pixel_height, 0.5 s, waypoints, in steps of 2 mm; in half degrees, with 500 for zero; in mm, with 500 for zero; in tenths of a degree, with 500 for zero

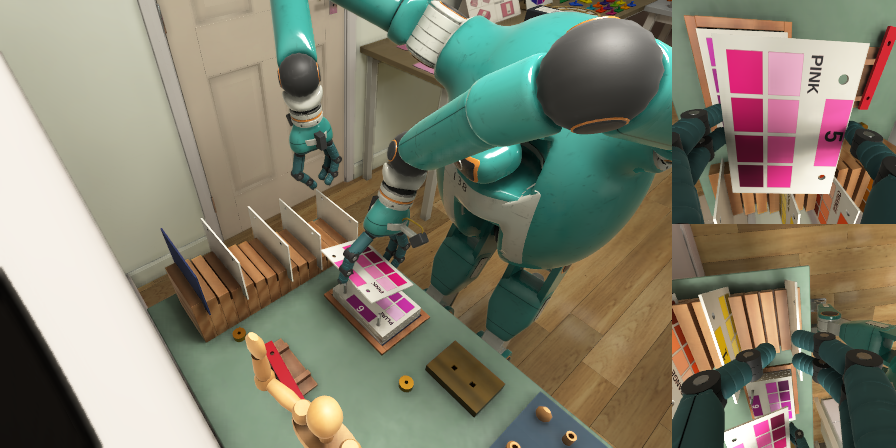R -44 528 709, 10 99 6, 80 -11 58, 14, tips 0 -16 145, 12 15 147, -12 15 147. L 54 580 504, -25 96 -15, -77 -29 -57, 100, tips 0 61 146, 12 -56 146, -12 -56 146. Base. Camera 1472, -1 68 73, 100 1 0

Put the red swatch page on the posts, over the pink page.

R323184450493496511501t500500500i500500500m500501500 L379278427517494474485t500494501i500505500m500505500 B500500500
